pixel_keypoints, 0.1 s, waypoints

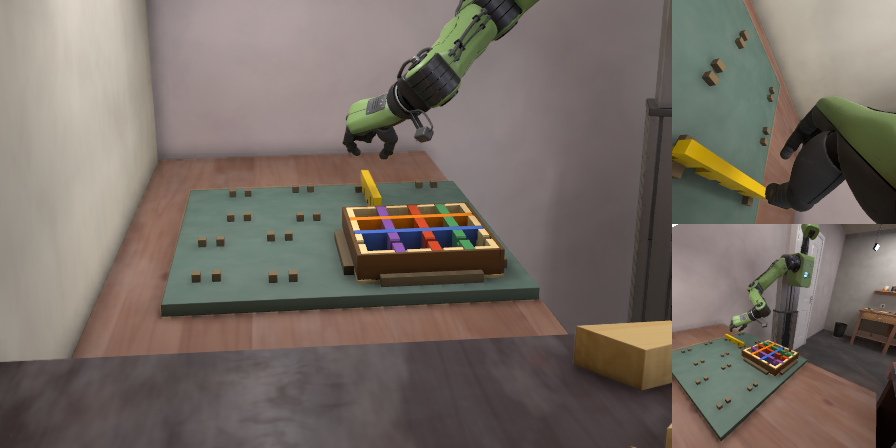R 60 -128 1603, 6 51 86, -98 -13 15, 19, tips 15 23 124, 15 71 126, 6 44 74, -10 40 66. Base. Camera 483, -1 -95 -30

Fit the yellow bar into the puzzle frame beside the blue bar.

R535339516544393520522392517t500500500i500499499m500500500r500500500 B500500500
